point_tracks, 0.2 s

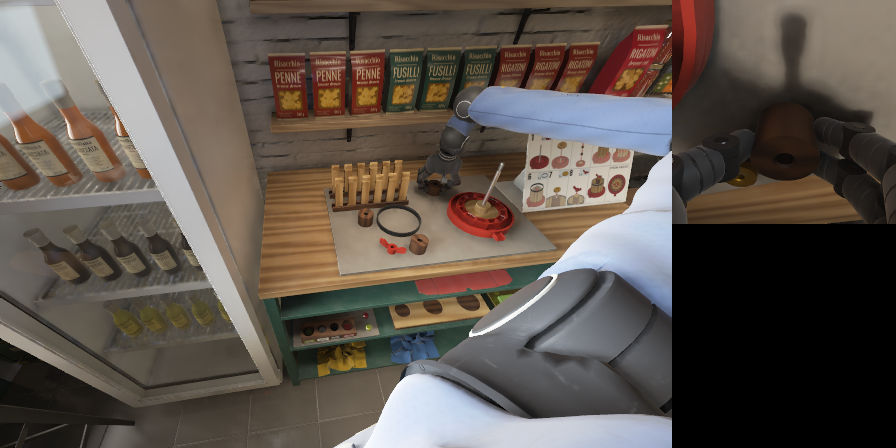R 374 -144 1019, 11 42 90, -97 -17 20, 43, tips 0 -33 176, 15 32 178, -15 32 178. Base. Camera 639, 0 -73 -68
0: (441.9, 165.3, 0.911)
1: (442.8, 186.0, 1.013)
2: (425.5, 183.6, 1.026)
3: (0.000, -0.033, 0.176)
4: (0.015, 0.032, 0.178)
5: (-0.015, 0.032, 0.178)
base: (0.000, 0.000, 0.000)

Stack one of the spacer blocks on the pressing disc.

0: (445.5, 157.4, 0.887)
1: (443.9, 179.1, 0.991)
2: (430.4, 177.4, 1.000)
3: (0.000, -0.023, 0.173)
4: (0.015, 0.022, 0.176)
5: (-0.015, 0.022, 0.176)
